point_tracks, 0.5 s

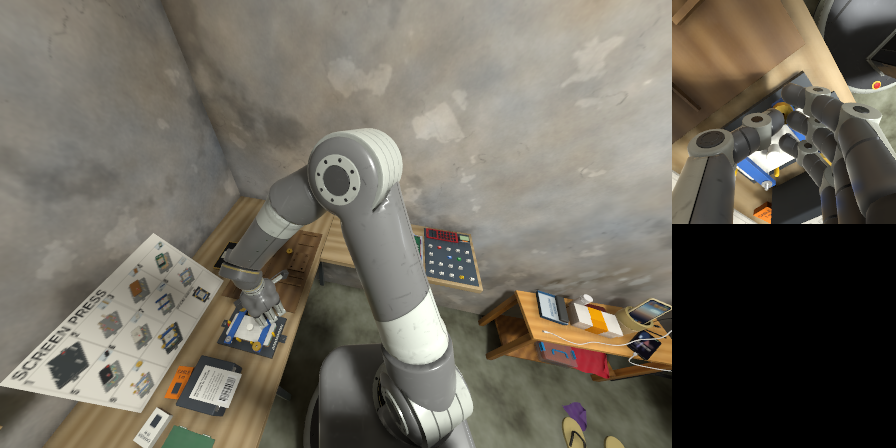R -224 293 746, 2 69 72, 62 56 -55, 2, tips 0 -12 175, 30 6 177, 0 13 178, -30 6 177. Base. Camera 831, 0 -67 -74
0: (258.3, 294.4, 0.659)
1: (266.4, 308.4, 0.752)
2: (269.4, 313.5, 0.740)
3: (0.000, -0.012, 0.175)
4: (0.030, 0.006, 0.177)
5: (0.000, 0.013, 0.178)
6: (-0.030, 0.006, 0.177)
base: (0.000, 0.000, 0.000)

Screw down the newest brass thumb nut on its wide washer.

0: (259.1, 294.4, 0.659)
1: (268.9, 308.3, 0.752)
2: (266.1, 314.1, 0.739)
3: (0.000, -0.006, 0.172)
4: (0.030, 0.005, 0.177)
5: (0.000, 0.008, 0.176)
